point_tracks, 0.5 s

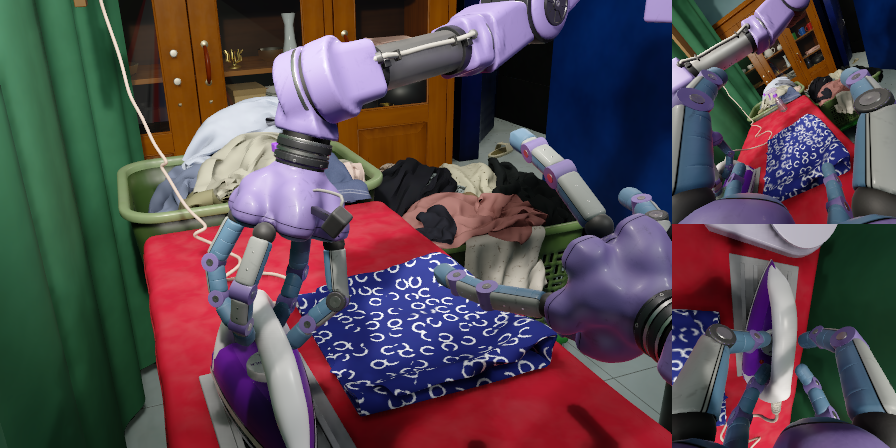R -81 110 704, -23 96 14, -93 -27 26, 57, tips 0 -39 178, 38 3 178, 1 37 177, -38 -2 178. L 218 14 667, -25 -35 90, 92 -37 11, 195, tips 0 110 179, 110 0 179, 0 -110 179, -110 0 179. Camera 491, -4 -93 -37
0: (286.5, 218.2, 0.687)
1: (294.0, 332.3, 0.694)
2: (232.0, 311.2, 0.714)
3: (0.000, -0.039, 0.178)
4: (0.038, 0.003, 0.178)
5: (0.001, 0.037, 0.177)
6: (-0.038, -0.002, 0.178)
10: (614.0, 286.0, 0.559)
11: (629.2, 199.0, 0.679)
12: (448.6, 274.3, 0.655)
13: (0.000, 0.110, 0.179)
14: (0.110, 0.000, 0.179)
15: (0.000, -0.110, 0.179)
16: (-0.110, 0.000, 0.179)

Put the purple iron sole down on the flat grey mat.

0: (289.4, 207.9, 0.687)
1: (324.2, 331.0, 0.686)
2: (210.1, 292.9, 0.723)
3: (0.000, -0.073, 0.179)
4: (0.073, 0.000, 0.179)
5: (0.000, 0.073, 0.179)
6: (-0.073, 0.000, 0.179)
10: (614.0, 285.9, 0.559)
11: (629.2, 198.9, 0.679)
12: (448.6, 274.2, 0.655)
15: (0.000, -0.109, 0.179)
